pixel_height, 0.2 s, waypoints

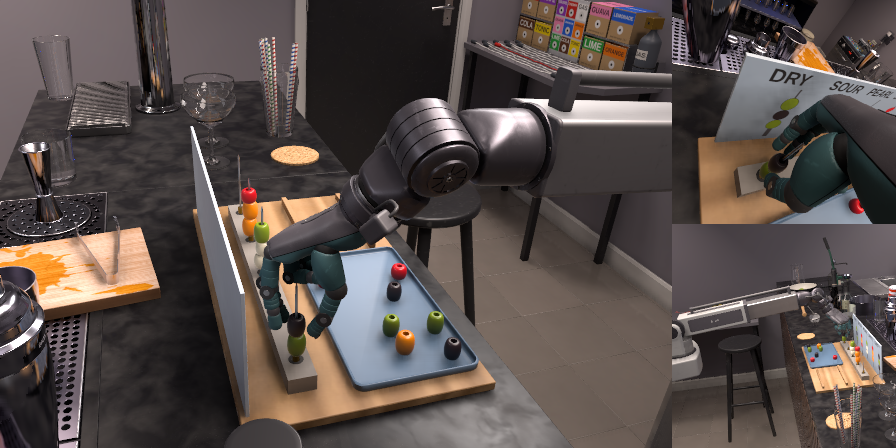R -27 386 512, -5 99 -13, -92 0 39, 25, tips 15 27 122, 24 68 123, 6 68 123, -9 31 74, -18 31 66. Base. Camera 471, 2 47 88, 100 -4 0

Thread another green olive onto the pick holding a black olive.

R296319084500500500501t500501500i500500500m500500499r500501503l500501503 B500500500
